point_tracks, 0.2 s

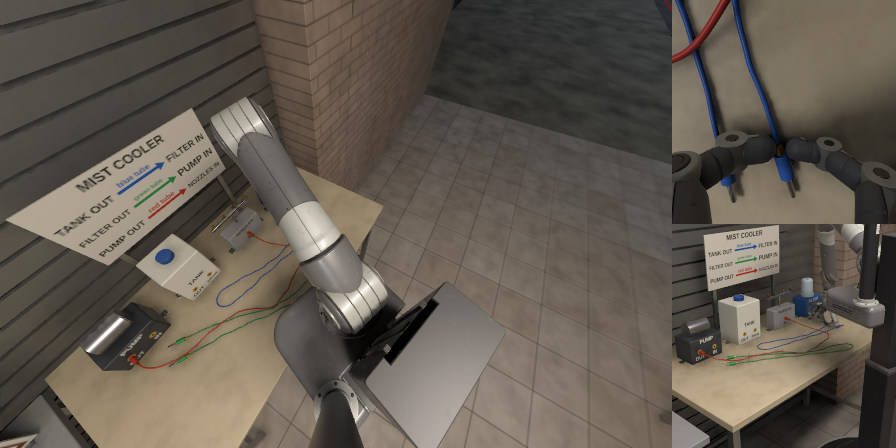R -168 19 1072, 0 53 85, -65 -64 40, 8, tips 0 -20 156, 30 124 157, 0 12 159, -30 124 157. Base. Camera 917, 0 -54 -84
0: (296.1, 212.5, 0.970)
1: (301.6, 228.9, 1.066)
2: (298.1, 225.0, 1.078)
3: (0.000, -0.020, 0.156)
4: (0.030, 0.124, 0.157)
5: (0.000, 0.012, 0.159)
6: (-0.030, 0.124, 0.157)
base: (0.000, 0.000, 0.000)

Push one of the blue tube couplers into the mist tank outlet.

0: (296.4, 213.3, 0.973)
1: (301.8, 229.5, 1.068)
2: (298.4, 225.8, 1.080)
3: (0.000, -0.021, 0.158)
4: (0.030, 0.125, 0.157)
5: (0.000, 0.010, 0.160)
6: (-0.030, 0.125, 0.157)
